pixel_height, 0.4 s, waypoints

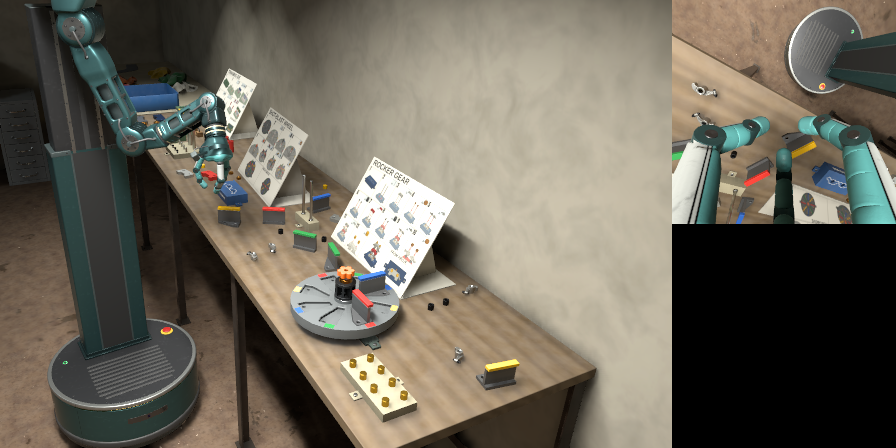R -354 676 1696, -13 99 5, -48 -11 87, 37, tips 0 -27 153, 23 13 153, -23 13 153. Base. Camera 878, 1 42 91, 100 -3 0

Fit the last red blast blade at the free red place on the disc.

R213184202500500500501t500500500i500500500m500500500 B537502582
